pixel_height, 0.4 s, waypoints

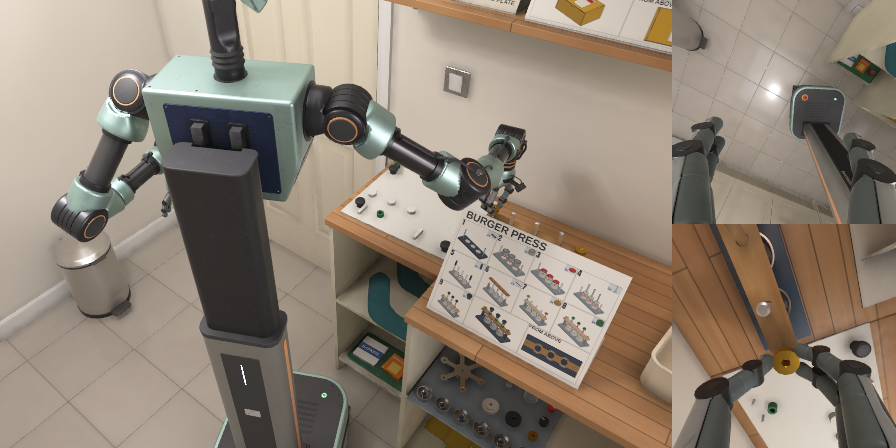R 442 1076 1278, 0 100 -1, -83 -1 -56, 21, tips 0 -19 146, 12 19 146, -12 19 147. L -470 1077 1277, 0 100 0, 98 0 -22, 126, tips 0 75 145, 12 -74 147, -12 -74 147. Base. Camera 1203, -2 66 75, 100 3 0

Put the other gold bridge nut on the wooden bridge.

R494209115501501500486t500510496i500492498m500491497 L188213127500500500500 B500500500
